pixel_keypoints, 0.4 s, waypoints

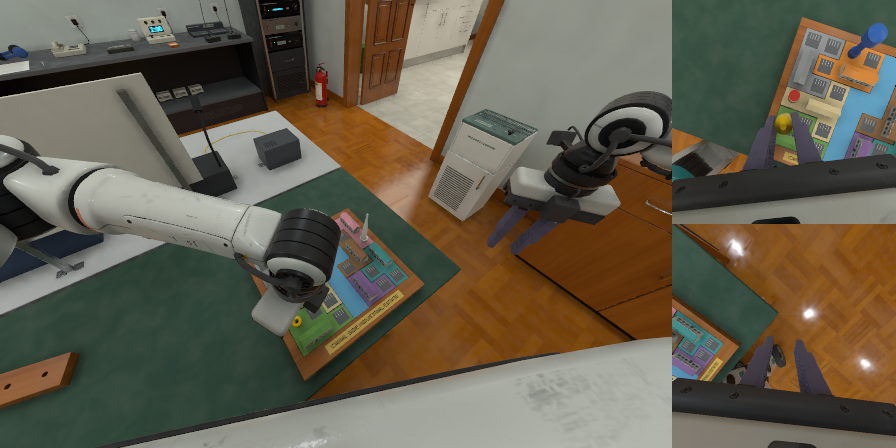R 357 42 474, 0 63 77, 92 30 -25, 34. L -89 160 430, -23 53 82, 46 -68 57, 25. Base. Camera 1341, 0 -63 -77

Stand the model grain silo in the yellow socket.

R707469500 L462608575459624543454637577 B500500500
